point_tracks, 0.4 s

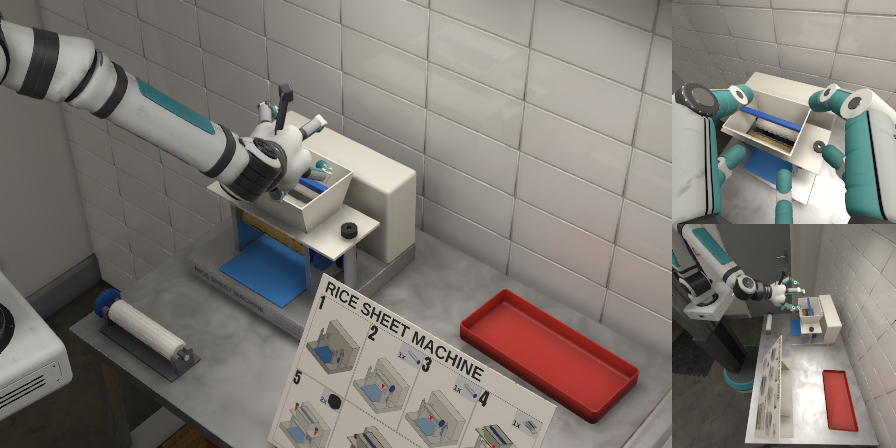R -68 -117 1754, 20 -18 96, 40 91 8, 91, tips 0 -59 147, 49 -16 147, 30 41 147, -30 41 147, -49 -16 147. Base. Camera 1438, -3 -76 -65
0: (272.0, 157.2, 1.638)
1: (276.9, 115.5, 1.749)
2: (305.7, 180.6, 1.758)
3: (0.000, -0.059, 0.147)
4: (0.049, -0.016, 0.147)
5: (0.030, 0.041, 0.147)
6: (-0.030, 0.041, 0.147)
7: (-0.049, -0.016, 0.147)
base: (0.000, 0.000, 0.000)

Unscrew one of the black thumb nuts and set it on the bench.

0: (290.4, 156.6, 1.657)
1: (299.2, 133.3, 1.775)
2: (306.4, 182.1, 1.777)
3: (0.000, -0.044, 0.147)
4: (0.031, -0.010, 0.147)
5: (0.019, 0.026, 0.147)
6: (-0.019, 0.026, 0.147)
7: (-0.031, -0.010, 0.147)
